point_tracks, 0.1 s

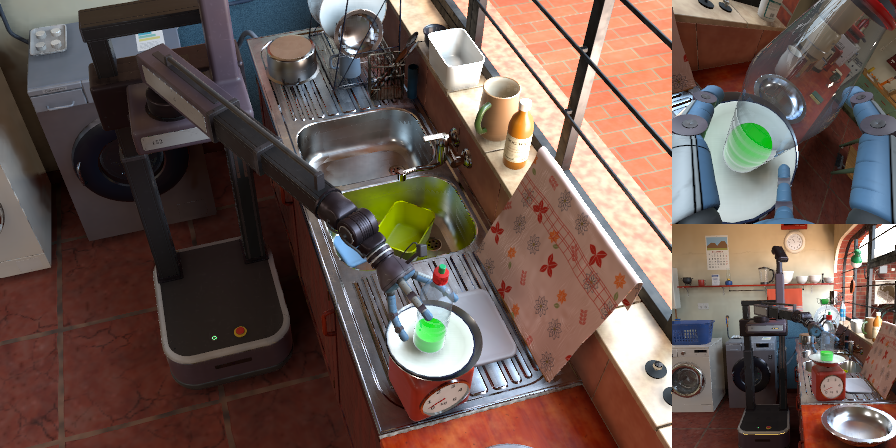R 197 198 1581, 60 77 -20, -75 46 -48, 142, tips 0 -80 147, 68 39 147, -68 39 147. Camera 1612, -3 -68 -73
0: (392.0, 271.2, 1.605)
1: (451.7, 295.8, 1.619)
2: (400.0, 334.9, 1.542)
3: (0.000, -0.080, 0.147)
4: (0.068, 0.039, 0.147)
5: (-0.068, 0.039, 0.147)

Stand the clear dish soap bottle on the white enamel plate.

0: (392.1, 271.2, 1.605)
1: (451.6, 295.9, 1.619)
2: (400.2, 334.8, 1.542)
3: (0.000, -0.078, 0.146)
4: (0.067, 0.039, 0.147)
